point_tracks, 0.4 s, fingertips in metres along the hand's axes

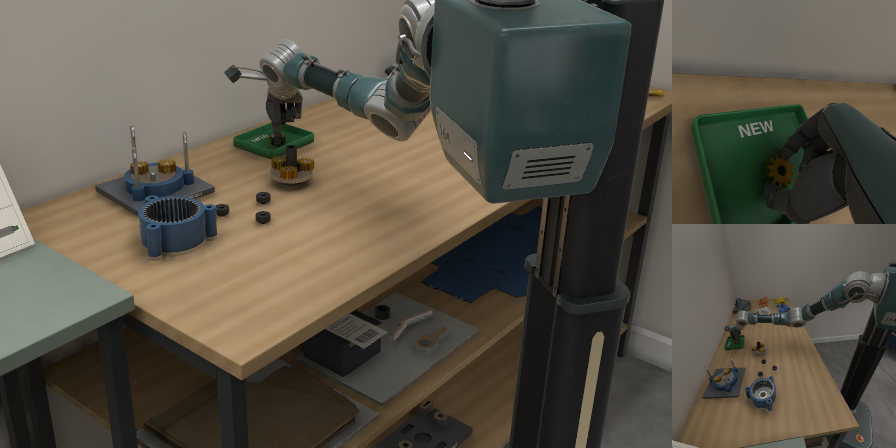R -127 -191 1940, 0 89 45, -7 -45 89, 14, tips 15 26 124, 15 68 125, 7 43 67, -10 40 60, -21 40 54. Base. Camera 731, 1 -89 -45
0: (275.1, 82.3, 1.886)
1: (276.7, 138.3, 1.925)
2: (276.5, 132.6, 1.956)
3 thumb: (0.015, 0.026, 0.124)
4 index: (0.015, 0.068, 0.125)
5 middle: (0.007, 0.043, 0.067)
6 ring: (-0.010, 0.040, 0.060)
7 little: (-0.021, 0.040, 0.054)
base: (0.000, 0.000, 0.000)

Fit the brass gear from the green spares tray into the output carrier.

0: (266.3, 61.0, 1.846)
1: (268.7, 117.4, 1.891)
2: (267.6, 114.2, 1.909)
3 thumb: (0.015, 0.033, 0.123)
4 index: (0.016, 0.061, 0.124)
5 middle: (0.007, 0.044, 0.065)
6 ring: (-0.011, 0.042, 0.058)
